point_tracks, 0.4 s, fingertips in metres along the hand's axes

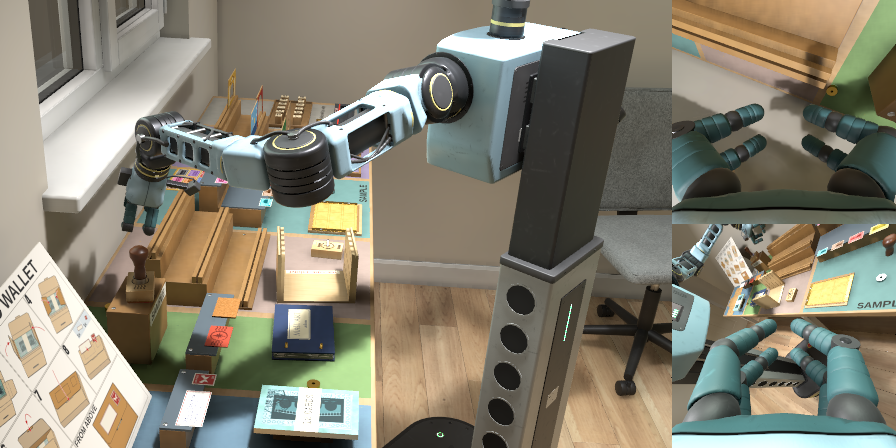R 282 -302 1887, -64 65 -40, -31 26 91, 14, tips 18 -15 131, 19 15 131, -19 15 131, -19 -15 131. L -368 -4 1462, -36 66 66, 10 73 -68, 33, tips 19 24 109, 19 -25 110, -19 -26 110, -19 26 111. Base. Camera 795, 6 -90 -42
0: (483.0, 66.6, 1.935)
1: (457.3, 92.5, 1.871)
2: (451.0, 98.3, 1.902)
3 thumb: (0.018, -0.015, 0.131)
4 index: (0.019, 0.015, 0.131)
5 middle: (-0.019, 0.015, 0.131)
6 ring: (-0.019, -0.015, 0.131)
10: (148.1, 175.1, 1.383)
11: (133.4, 231.4, 1.444)
12: (135.5, 210.3, 1.480)
13 thumb: (0.019, 0.024, 0.109)
14 index: (0.019, -0.025, 0.110)
15 middle: (-0.019, -0.026, 0.110)
16 ring: (-0.019, 0.026, 0.111)
base: (0.000, 0.000, 0.000)

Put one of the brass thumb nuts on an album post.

0: (482.9, 66.6, 1.936)
1: (457.3, 92.5, 1.872)
2: (450.9, 98.3, 1.902)
3 thumb: (0.018, -0.016, 0.130)
10: (146.6, 183.4, 1.396)
11: (125.6, 241.8, 1.440)
12: (130.1, 225.3, 1.480)
13 thumb: (0.019, 0.024, 0.108)
14 index: (0.019, -0.024, 0.109)
15 middle: (-0.019, -0.025, 0.109)
16 ring: (-0.019, 0.024, 0.109)
